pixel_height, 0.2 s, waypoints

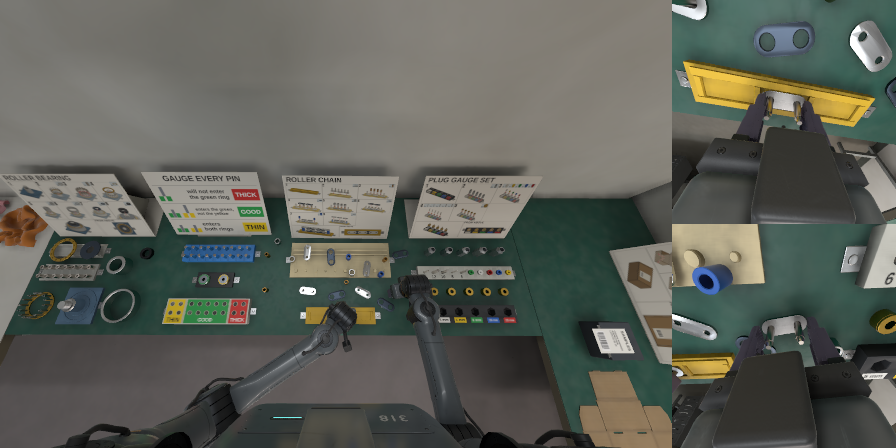R 248 921 71, 0 100 0, 99 0 15, 63. L 18 909 -14, 0 100 0, 100 0 0, 50. Base. Head 0 69. Camera 950, 0 93 36, 100 0 0

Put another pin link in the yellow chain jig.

R398291029500500500480 L340315041500500500492 B500500500
